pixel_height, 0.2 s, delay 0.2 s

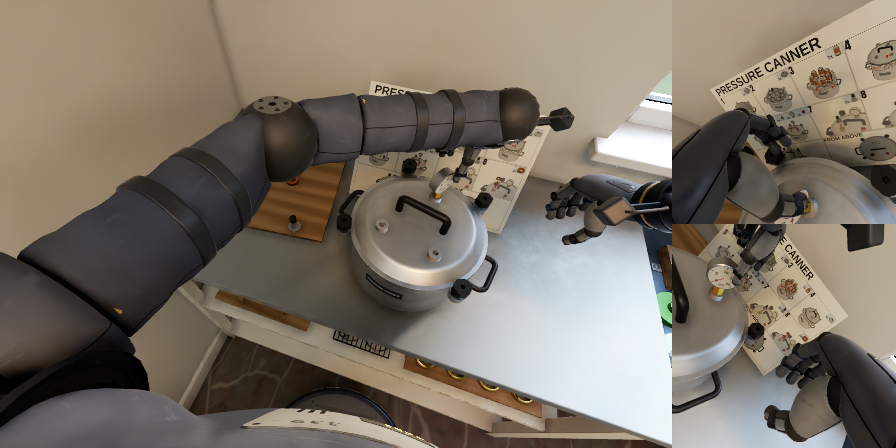R 380 452 293, 0 100 0, -7 0 100, 34, tips 16 22 124, 21 71 125, 4 72 125, -13 72 121, -28 74 109. L 236 478 462, -1 100 0, 9 0 -100, 55, tips 15 -11 125, 24 -80 125, 6 -80 125, -10 -40 66, -22 -39 59. Base. Head 12 57. Camera 729, 0 84 55, 100 0 0

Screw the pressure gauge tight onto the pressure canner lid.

R561224277500500500501t500500500i500501500l500500500 L440153252501514499496t499496500i500499500m500500500r500500500l500500499 B500500500
